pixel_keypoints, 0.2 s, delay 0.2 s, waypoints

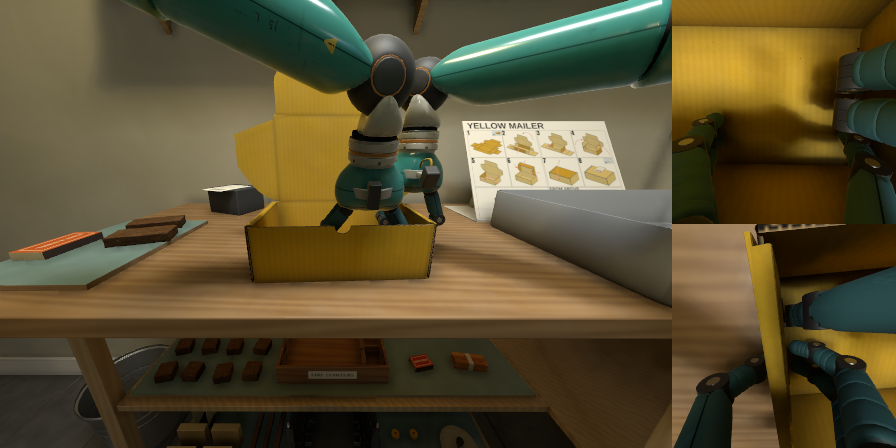R 123 29 391, -1 95 30, -100 0 -1, 11, tips 0 -14 142, 12 14 145, -12 14 145. L 42 51 352, -1 87 50, 100 1 1, 126, tips 0 71 147, 12 -74 147, -12 -75 146. Base. Head 0 17. Camera 170, 0 -96 -29

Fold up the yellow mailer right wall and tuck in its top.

R581377467581489472563489472t500501500i500501500m500501500 L534453512572560507480556509t500510496i500500500m500502500 B501500500
